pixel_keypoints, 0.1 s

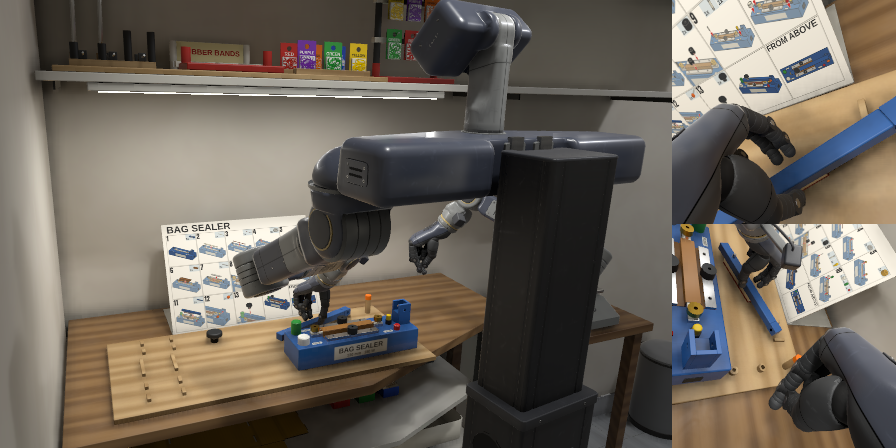R 226 125 1468, -3 97 25, -97 -9 23, 0, tips 8 54 118, 19 39 119, 6 45 66, -10 42 59, -22 41 54. L -58 247 1466, -3 97 25, 71 19 -67, 32, tips 15 -23 124, 23 -70 126, 6 -71 125, -10 -40 66, -21 -39 60. Base. Camera 657, 3 -97 -25

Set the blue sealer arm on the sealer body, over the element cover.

R587503500590569499579568501t504501501i505501501m500500497r500501497l500501498 L478580502485648500470638504t500500500i500500500m500500500r500500500l500500500 B500500500
